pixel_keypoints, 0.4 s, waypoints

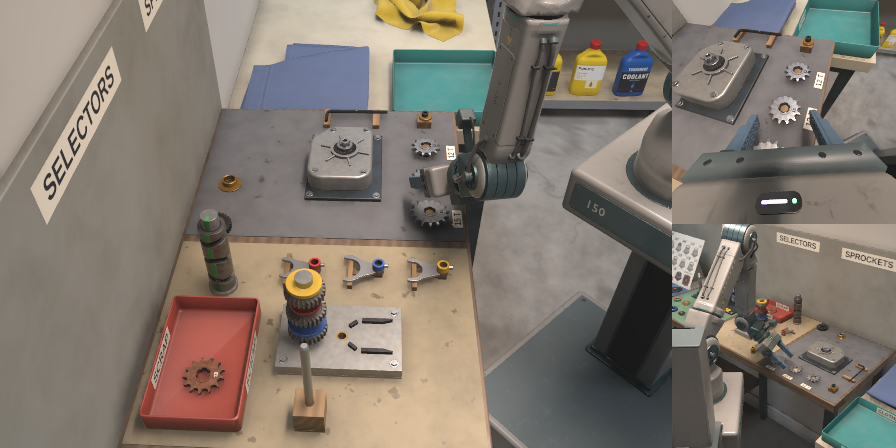R 174 -81 1162, -22 -5 97, 95 -23 20, 72. Base. Camera 809, -2 -71 -70

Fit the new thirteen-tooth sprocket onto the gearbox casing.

R616426542567436538614420537 B500500500
